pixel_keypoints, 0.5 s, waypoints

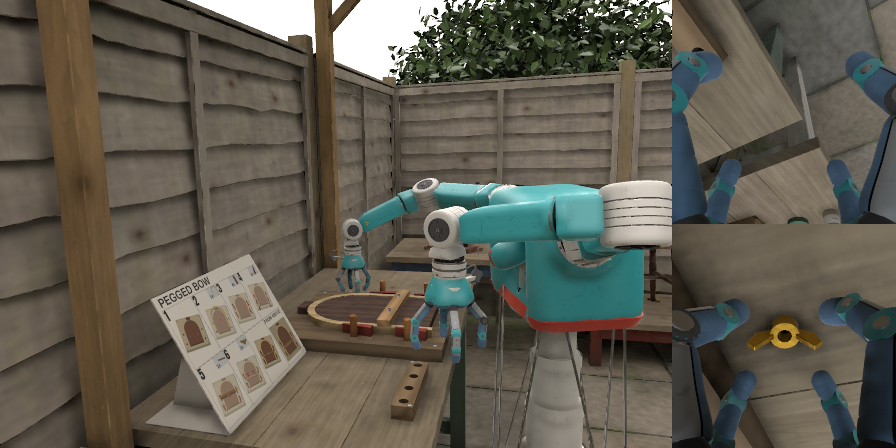R 63 229 1927, 3 99 15, 97 -7 22, 64, tips 0 -39 123, 39 0 123, 0 39 123, -39 0 123. L 206 216 985, 3 99 16, 100 -3 -3, 102, tips 0 58 123, 57 0 123, 0 -58 123, -58 0 123. Base. Camera 557, -4 -99 -15

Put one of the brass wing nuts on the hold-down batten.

R516554502504605501530601502t500499501i501500500m500500500r500500500 L611580500647674500577677500t500500500i500500500m500501500r500500500 B500500500
